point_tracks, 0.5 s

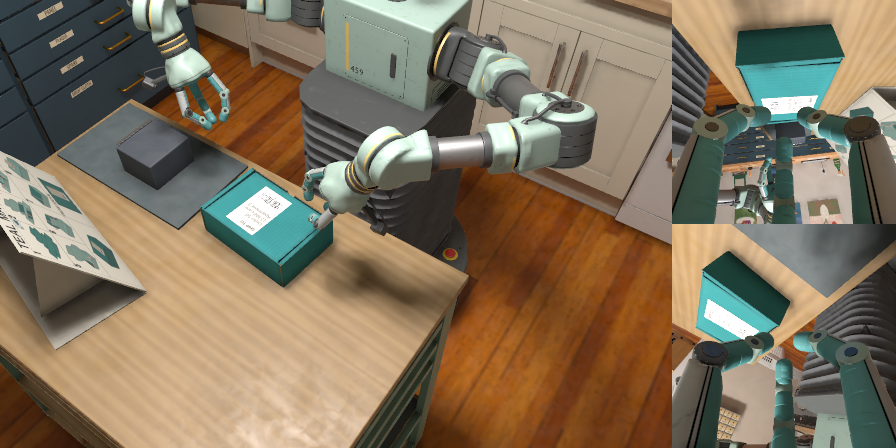R -257 -220 1305, 38 80 45, 54 -59 59, 23, tips 0 -20 146, 17 9 147, -17 10 147. L -33 -33 1139, -47 28 83, -28 85 -44, 30, tips 0 23 146, 20 -11 147, -20 -11 147. Base. Camera 1031, -1 -64 -77
0: (183.9, 65.2, 1.251)
1: (205.4, 123.0, 1.292)
2: (219.0, 112.8, 1.318)
3: (0.000, -0.020, 0.146)
4: (0.017, 0.009, 0.147)
5: (-0.017, 0.010, 0.147)
10: (349.5, 183.1, 1.038)
11: (313.0, 216.5, 1.128)
12: (321.0, 193.8, 1.150)
13: (0.000, 0.023, 0.146)
14: (0.020, -0.011, 0.147)
15: (-0.020, -0.011, 0.147)
base: (0.000, 0.000, 0.000)

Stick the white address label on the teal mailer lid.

done
